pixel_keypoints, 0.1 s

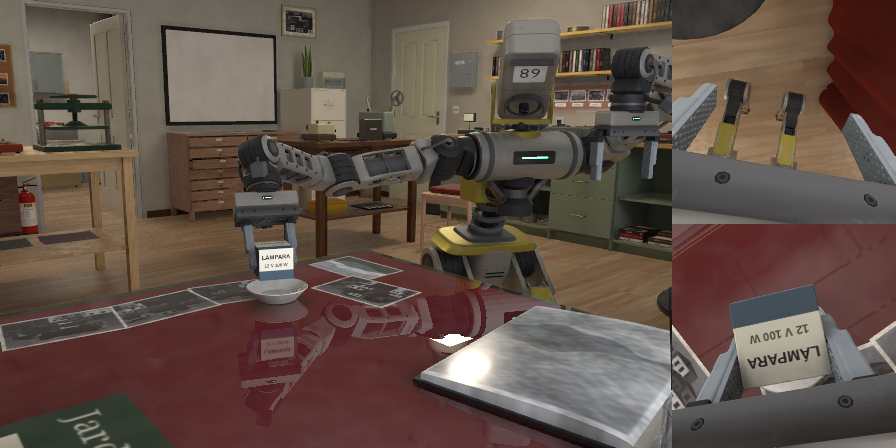R -108 61 1017, 17 91 -37, -96 6 -29, 58. L 564 -100 1172, 0 98 19, -96 5 -26, 110. Camera 323, 0 -98 -19

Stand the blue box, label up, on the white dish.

R430464503459555502418560504 L788331500
